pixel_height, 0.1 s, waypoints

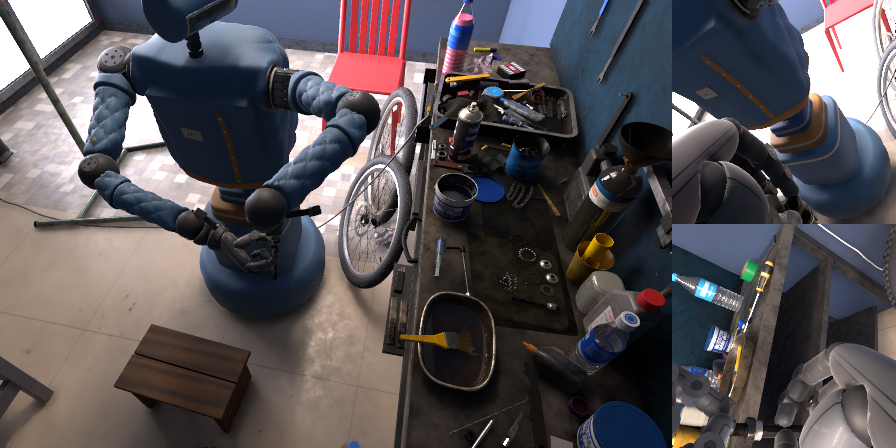R -136 791 592, 97 -3 23, 22 44 -87, 0, tips 17 36 107, 24 52 109, 6 45 63, -14 43 56. L -140 729 590, 0 100 -1, 33 -1 -95, 5, tips 16 -37 122, 25 -63 124, 6 -55 121, -13 -41 64. Camera 876, 0 76 65, 100 0 0

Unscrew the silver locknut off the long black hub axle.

R278248086500500500500t506515495i499480481m500499500r500499500 L273232147500446501495t503485494i499511496m500502499r500500497
